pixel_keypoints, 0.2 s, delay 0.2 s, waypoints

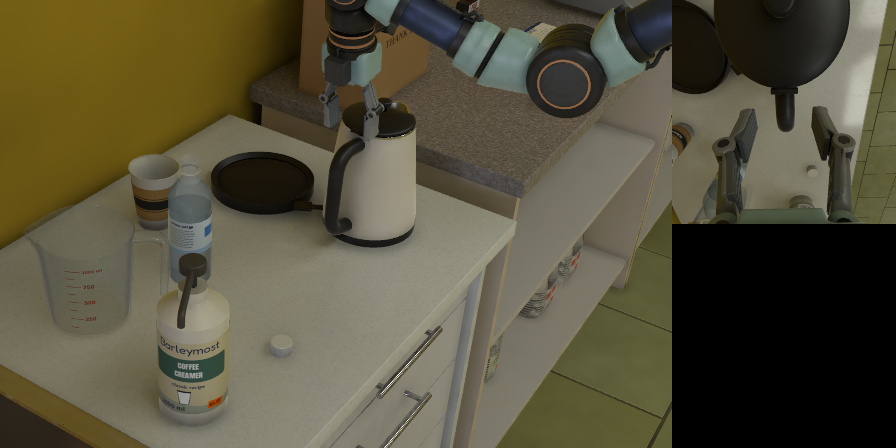R 22 -146 1520, 0 76 65, 85 34 -41, 54. Base. Camera 925, 7 -83 -55

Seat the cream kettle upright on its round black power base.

R516283520
